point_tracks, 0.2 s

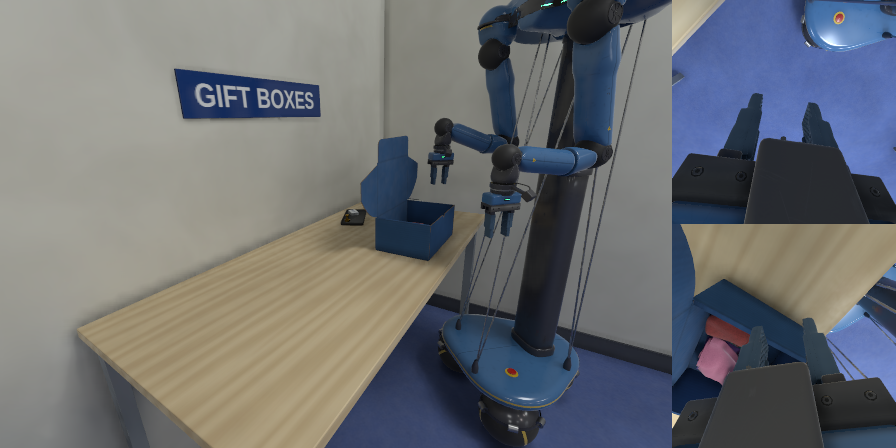R 445 -186 1354, 1 94 34, 99 -7 16, 39. L 489 25 947, 4 95 31, 98 -9 15, 44. Base. Camera 471, -4 -95 -31
0: (440.3, 152.1, 1.313)
1: (431.1, 180.6, 1.349)
2: (443.8, 179.9, 1.358)
10: (500.8, 192.5, 0.910)
11: (505.5, 230.3, 0.952)
12: (486.3, 232.3, 0.943)
base: (0.000, 0.000, 0.000)

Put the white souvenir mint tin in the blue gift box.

0: (438.4, 150.5, 1.343)
1: (428.7, 177.9, 1.389)
2: (441.8, 177.7, 1.390)
10: (500.7, 192.6, 0.910)
11: (505.4, 230.3, 0.952)
12: (486.2, 232.3, 0.943)
